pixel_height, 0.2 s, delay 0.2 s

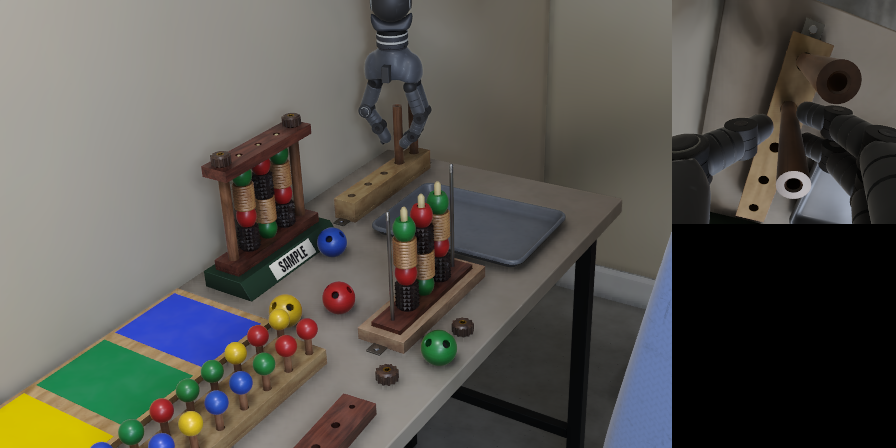R 66 739 1790, -1 100 0, 93 1 -36, 20, tips 0 -21 177, 15 20 178, -15 23 178. Base. Camera 840, -3 46 89, 100 7 0

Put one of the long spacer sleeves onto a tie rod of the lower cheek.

R395133100500500500486t500508500i500492500m500494500 B500500500
